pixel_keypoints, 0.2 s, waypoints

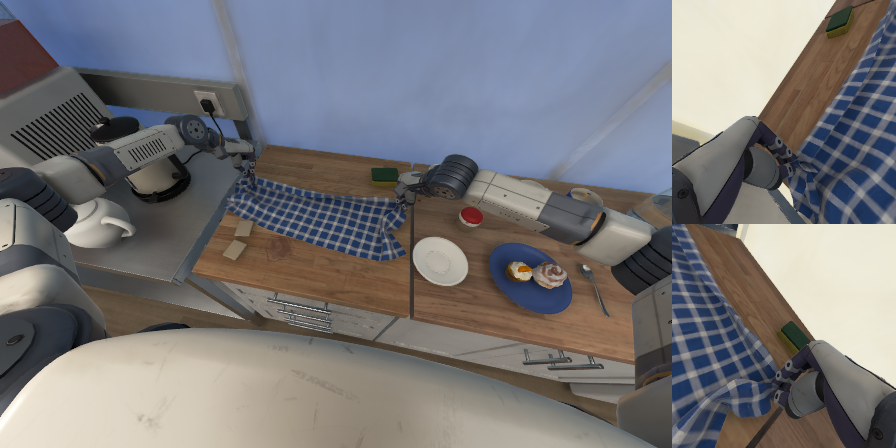R 198 -63 672, 0 57 82, -25 -80 55, 0, tips 16 30 124, 23 45 124, 6 43 123, -10 43 56, -22 42 51. L -287 -175 749, 0 57 82, -66 62 -43, 0, tips 15 -33 125, 24 -46 124, 6 -49 125, -10 -43 56, -22 -42 51. Base. Camera 590, 0 -56 -83

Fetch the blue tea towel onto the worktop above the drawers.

R575421553565468546562460545t503531488i495487493m498489494r500500500l500500500 L408376547418422541421417541t505465484i494514492m499514491r500500500l500500500
